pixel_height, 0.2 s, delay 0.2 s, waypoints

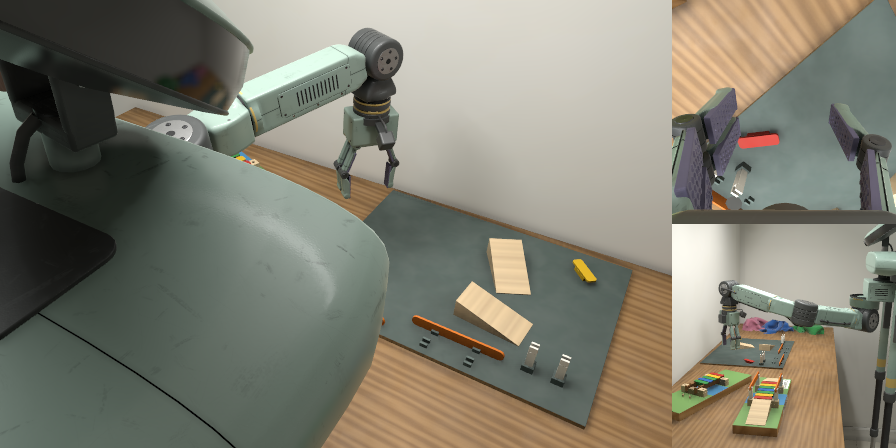R 70 591 928, 0 100 1, 95 0 30, 76. Base. Camera 693, 1 60 80, 100 -2 0

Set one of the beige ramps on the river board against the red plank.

R420197098499511499500 B500500500
